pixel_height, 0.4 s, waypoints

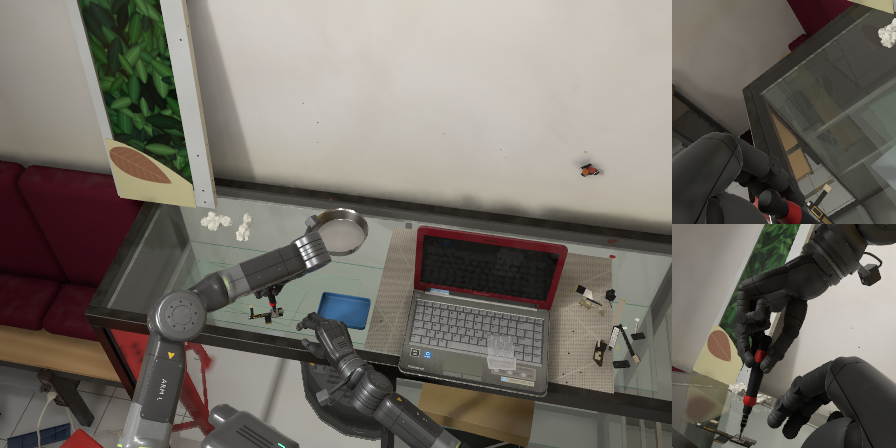R -133 1371 887, -62 57 53, -12 -74 66, 20, tips 15 29 125, 24 64 126, 6 64 125, -10 40 66, -21 39 60. L -211 1312 972, -5 100 6, 98 6 -21, 7, tips 15 -35 124, 26 -59 126, 6 -55 125, -10 -43 56, -22 -42 51. Camera 1422, -3 75 66, 100 5 0

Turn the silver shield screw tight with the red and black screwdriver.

R304334051500500500499t500500500i500500500m501500500r500500501l501500500 L268289112500500500493t504482494i495517493m500501500r500500500l500500500
